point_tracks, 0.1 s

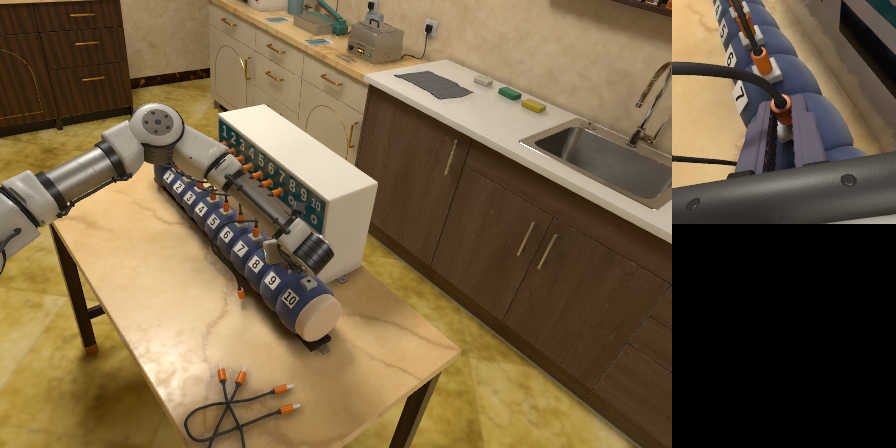R -143 45 1122, -44 -6 90, 89 -17 43, 14. Base. Camera 1687, 13 -79 -59
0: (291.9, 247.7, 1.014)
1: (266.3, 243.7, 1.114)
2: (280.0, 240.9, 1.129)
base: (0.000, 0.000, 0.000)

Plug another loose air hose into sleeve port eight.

0: (291.8, 251.9, 1.022)
1: (269.4, 247.6, 1.126)
2: (277.5, 246.0, 1.134)
